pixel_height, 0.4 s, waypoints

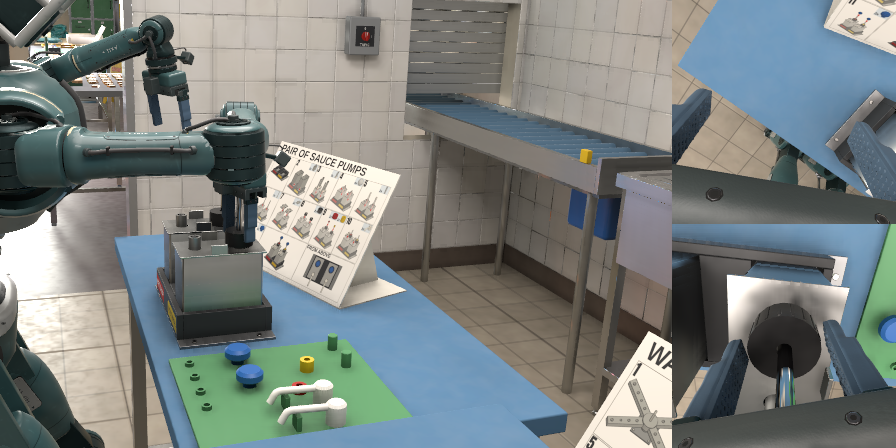R -162 435 1422, 0 100 0, 63 0 -78, 60. L -362 306 1815, 12 99 11, 71 -1 -71, 107. Base. Camera 623, 1 28 96, 100 -4 0

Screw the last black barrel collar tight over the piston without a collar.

R238229189500416500486 L171122317 B500500500
